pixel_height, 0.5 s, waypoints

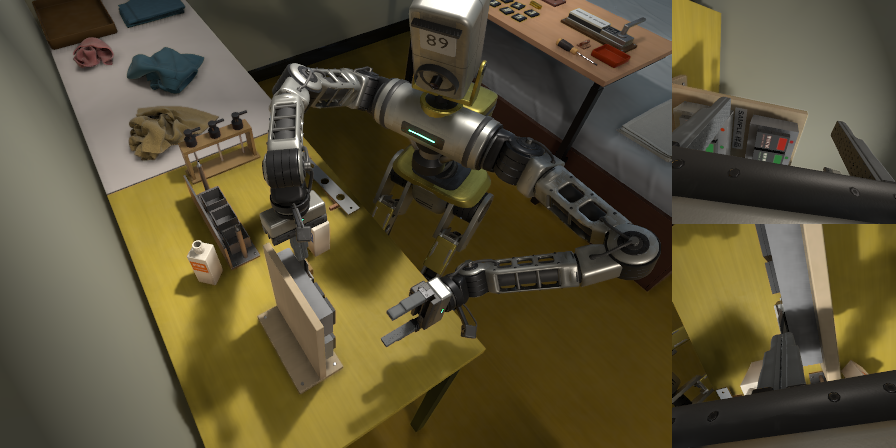R -71 707 482, 7 99 -12, -85 0 -52, 0. L 106 781 357, -85 -1 -52, 1 -100 1, 110. Base. Camera 995, 0 79 62, 100 0 0

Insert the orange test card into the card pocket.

R300256272501500500501 L390326215500500500500
